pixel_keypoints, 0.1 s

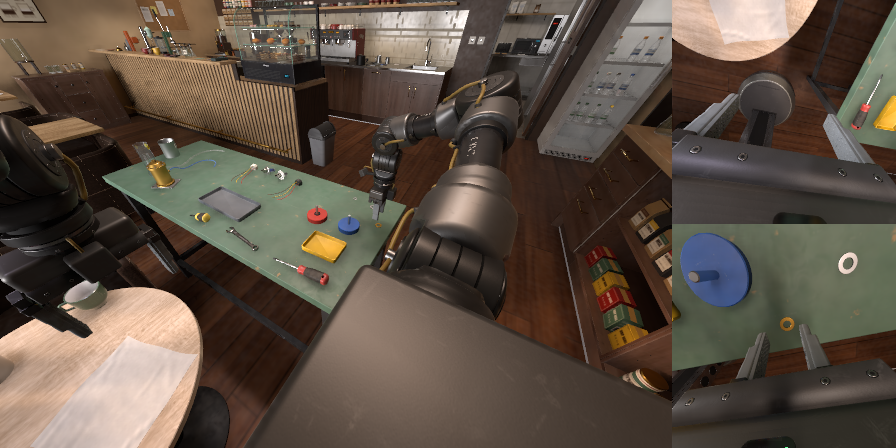R 154 -41 814, -1 75 66, 52 -57 64, 40. L -309 104 336, 0 75 66, 52 -57 64, 110. Camera 572, 0 -75 -66

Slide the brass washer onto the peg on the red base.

R547451527539499525545485524 L232516504
